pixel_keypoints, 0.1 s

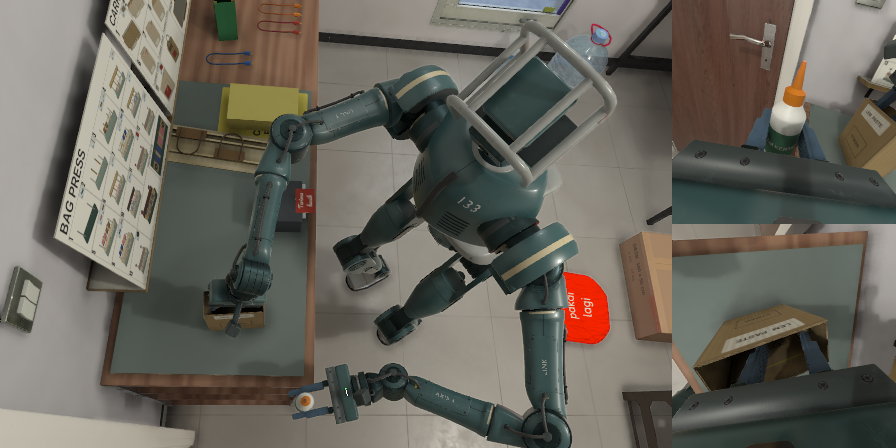R -246 182 1113, -42 39 82, -90 -8 -42, 44. L -82 373 1031, -98 20 -8, -21 -90 37, 34. Base. Camera 1259, 12 -39 -91

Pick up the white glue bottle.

R406591474405615477376614476 L516748500457749499462785501 B500500500
